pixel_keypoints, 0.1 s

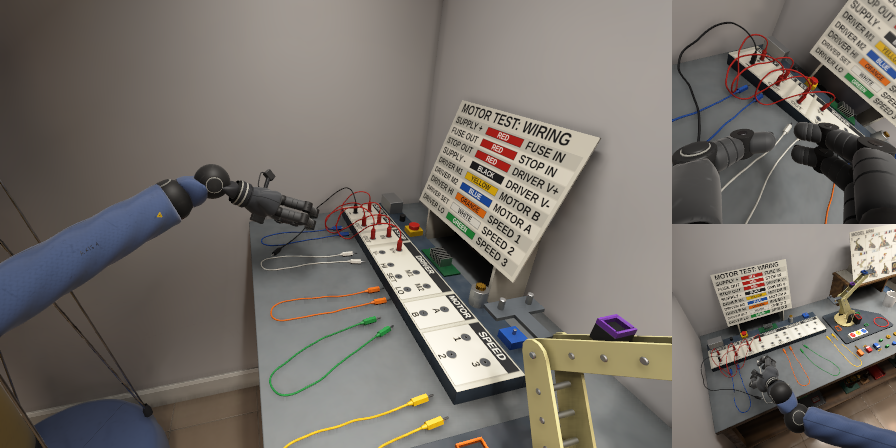R -72 -5 918, 78 34 53, 58 -6 -81, 19, tips 0 -21 158, 15 20 160, -15 20 160. Base. Camera 538, 0 -88 -47

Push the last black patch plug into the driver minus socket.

R425460515452501517463500515t500500500i500500500m500500500 B500500500
